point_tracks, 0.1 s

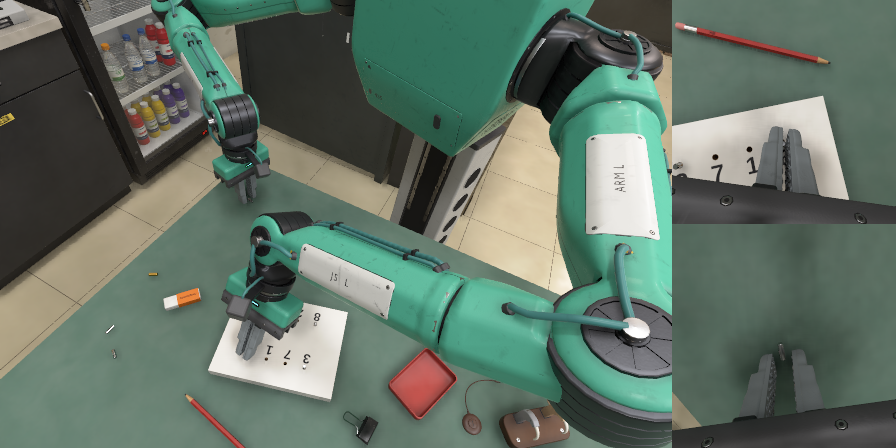R -204 -67 831, -8 64 77, -67 53 -51, 16. L -142 198 576, -34 86 38, -84 -46 29, 4. Base. Camera 621, 8 -64 -77
0: (239.7, 152.8, 0.739)
1: (252.1, 190.1, 0.840)
2: (239.7, 197.8, 0.821)
10: (265.9, 287.7, 0.530)
11: (239.9, 343.2, 0.579)
12: (251.4, 351.6, 0.572)
base: (0.000, 0.000, 0.000)

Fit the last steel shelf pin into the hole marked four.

0: (239.7, 153.3, 0.739)
1: (252.2, 190.5, 0.841)
2: (239.7, 198.1, 0.822)
10: (265.8, 288.5, 0.531)
11: (240.9, 344.4, 0.580)
12: (250.5, 351.5, 0.574)
